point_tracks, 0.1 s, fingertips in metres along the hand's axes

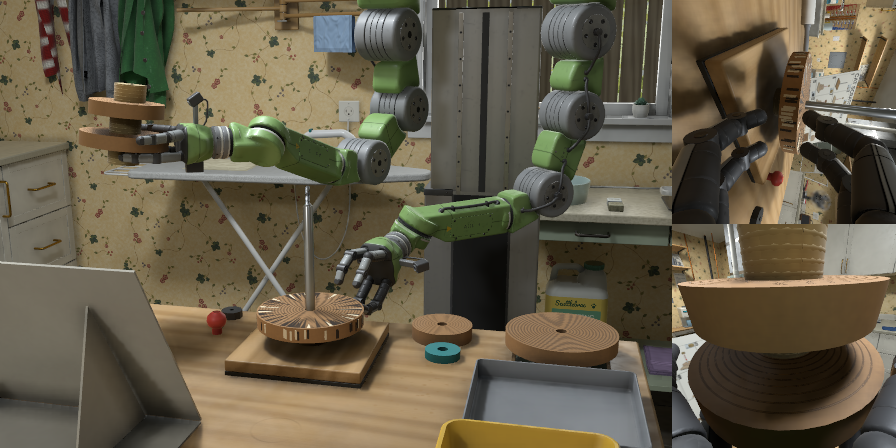R -365 -139 1411, -93 6 -37, -37 -22 90, 126, tips 18 -99 131, 18 103 128, -18 33 150, -18 -31 150. L 27 122 1430, -52 46 -72, -16 -88 -45, 33, tips 19 25 146, 18 -25 147, -18 -25 146, -18 25 146. Base. Camera 1391, -2 -97 -24
0: (194.0, 142.0, 1.455)
1: (131.6, 149.0, 1.345)
2: (120.3, 138.2, 1.477)
3 thumb: (0.018, -0.099, 0.131)
4 index: (0.018, 0.103, 0.128)
5 middle: (-0.018, 0.033, 0.150)
6 ring: (-0.018, -0.031, 0.150)
10: (382.6, 258.7, 1.517)
11: (348.2, 279.1, 1.418)
12: (352.7, 304.6, 1.442)
13 thumb: (0.019, 0.025, 0.146)
14 index: (0.018, -0.025, 0.147)
15 middle: (-0.018, -0.025, 0.146)
16 ring: (-0.018, 0.025, 0.146)
base: (0.000, 0.000, 0.000)

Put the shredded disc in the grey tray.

0: (194.0, 141.7, 1.455)
1: (131.7, 148.6, 1.346)
2: (120.4, 137.8, 1.478)
5 middle: (-0.018, 0.022, 0.149)
6 ring: (-0.018, -0.020, 0.148)
10: (378.6, 260.1, 1.514)
11: (343.7, 280.9, 1.415)
12: (348.4, 306.5, 1.439)
